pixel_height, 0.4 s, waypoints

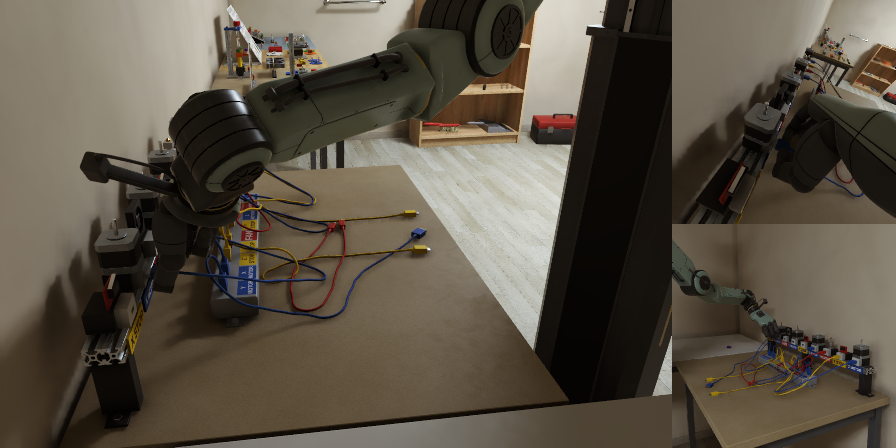R -213 336 557, -34 94 -1, -15 -4 99, 5, tips 22 39 128, 25 71 130, 8 55 75, -14 52 68. Base. Camera 434, 0 43 90, 100 1 0

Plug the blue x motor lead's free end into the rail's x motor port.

R158277098500500500495t505522489i504479487m500500500r499500499 B500500500
